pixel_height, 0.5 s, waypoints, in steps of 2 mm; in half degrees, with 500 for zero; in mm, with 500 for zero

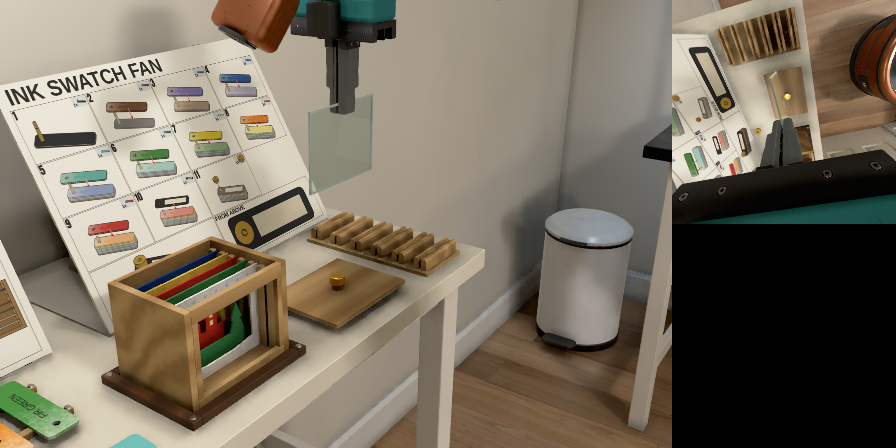R 5 209 865, -1 100 -2, 80 0 -60, 1. Camera 1247, 0 38 92, 100 1 0

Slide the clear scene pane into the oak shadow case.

R221169511495500504499
